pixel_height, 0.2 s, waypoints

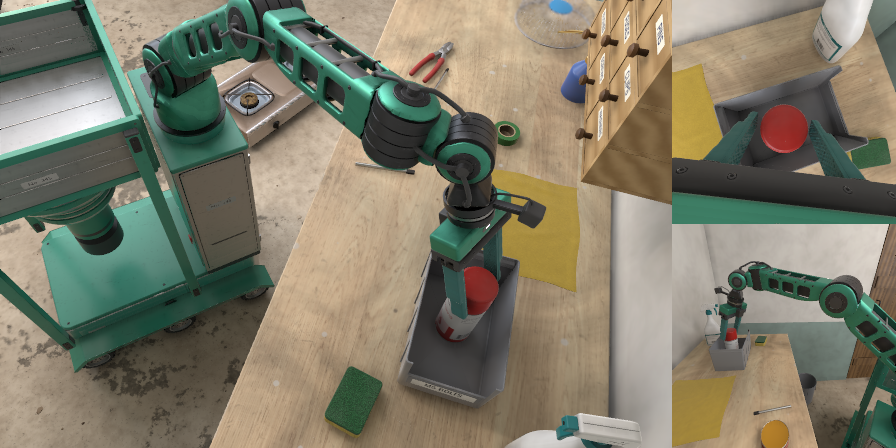R 249 721 349, 26 93 -25, -69 0 -72, 80. Camera 880, 3 84 54, 100 -4 0

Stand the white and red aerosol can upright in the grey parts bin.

R475287163500500500510
